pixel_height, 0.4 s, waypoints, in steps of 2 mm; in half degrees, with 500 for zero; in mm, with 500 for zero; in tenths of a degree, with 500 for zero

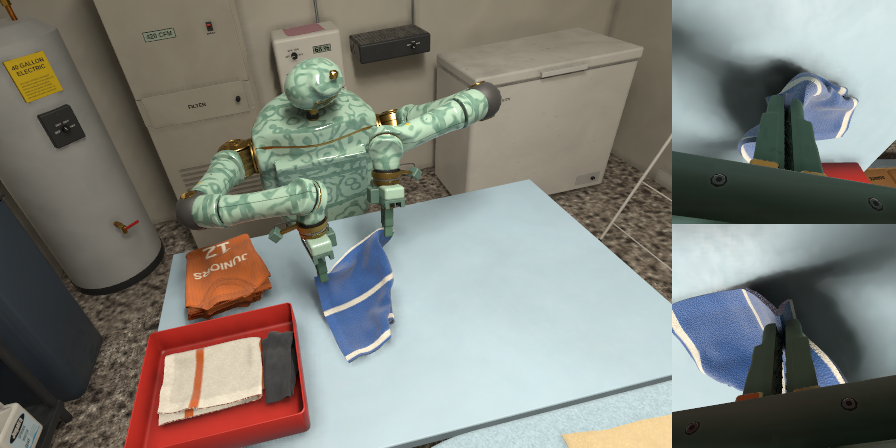R -117 681 717, 3 99 -12, -35 12 93, 5. L 47 639 808, -6 95 -31, 28 -28 -92, 3. Base. Camera 1584, -7 60 80, 99 12 0

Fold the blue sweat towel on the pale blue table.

R317255476493505498501 L388217493497502496497 B500500500
